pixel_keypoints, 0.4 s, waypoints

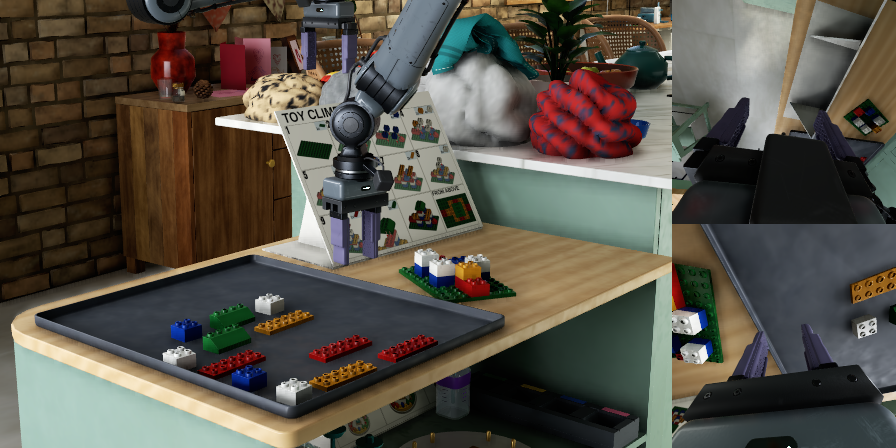R 31 45 1767, 1 97 24, -78 15 -60, 48. L -14 -312 2202, 0 97 23, 74 16 -66, 94. Base. Camera 540, 0 -97 -24

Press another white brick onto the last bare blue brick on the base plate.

R435466471451573474422587468 L492170500 B500500500
